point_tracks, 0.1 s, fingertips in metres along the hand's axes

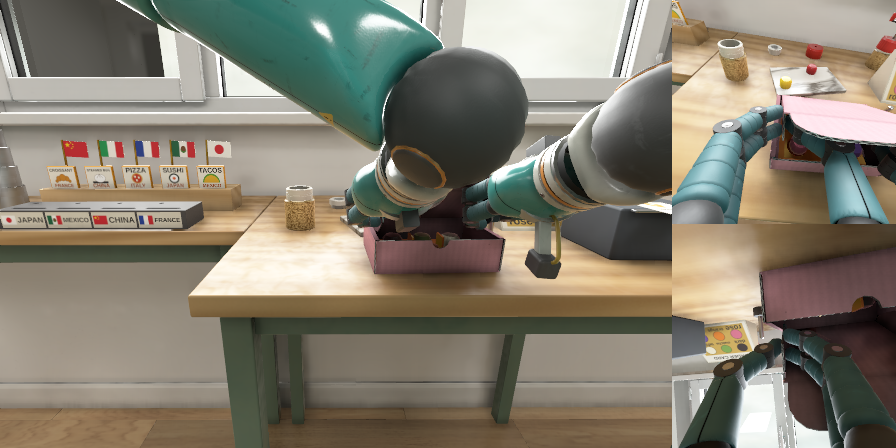R 199 -13 408, 3 18 98, -100 -7 5, 0, tips 0 -8 146, 12 7 147, -12 7 146. L 58 -17 402, -2 17 99, 100 -8 3, 0, tips 0 7 145, 12 -8 146, -12 -8 146. Base. Head 8 16. Camera 174, 0 -96 -28
0: (545.5, 186.7, 0.289)
1: (495.3, 213.9, 0.407)
2: (479.7, 212.9, 0.408)
3 thumb: (0.000, -0.008, 0.146)
4 index: (0.012, 0.007, 0.147)
5 middle: (-0.012, 0.007, 0.146)
10: (401.8, 182.5, 0.284)
11: (388.1, 209.4, 0.402)
12: (372.7, 210.7, 0.402)
13 thumb: (0.000, 0.007, 0.145)
14 index: (0.012, -0.008, 0.146)
15 middle: (-0.012, -0.008, 0.146)
base: (0.000, 0.000, 0.000)
head: (0.136, 0.288)

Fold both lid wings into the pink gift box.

0: (544.8, 186.9, 0.290)
1: (495.2, 214.4, 0.408)
2: (479.3, 213.3, 0.409)
3 thumb: (0.000, 0.001, 0.143)
4 index: (0.012, 0.000, 0.145)
5 middle: (-0.012, 0.004, 0.145)
10: (402.0, 182.4, 0.284)
11: (388.2, 209.6, 0.403)
12: (372.8, 210.8, 0.402)
15 middle: (-0.012, -0.007, 0.146)
